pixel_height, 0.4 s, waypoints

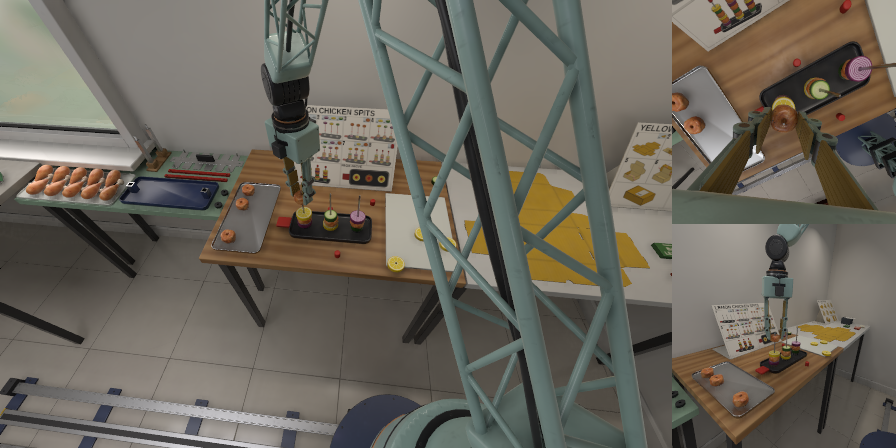R -110 615 622, 0 100 0, 74 -1 -67, 45. Camera 787, 0 78 63, 100 0 0

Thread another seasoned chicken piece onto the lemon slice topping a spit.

R302204115501500501495
